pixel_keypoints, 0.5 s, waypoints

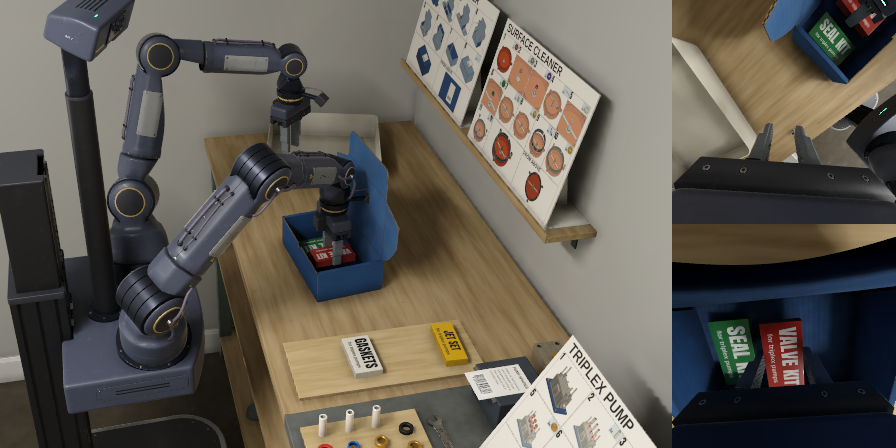R -9 69 2099, -4 84 54, 36 52 -78, 51. L -115 -201 2215, -3 84 54, -53 44 -72, 30. Base. Camera 2102, 4 -84 -54

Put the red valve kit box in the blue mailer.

R496489506489538508501567504 L454315500 B500500500
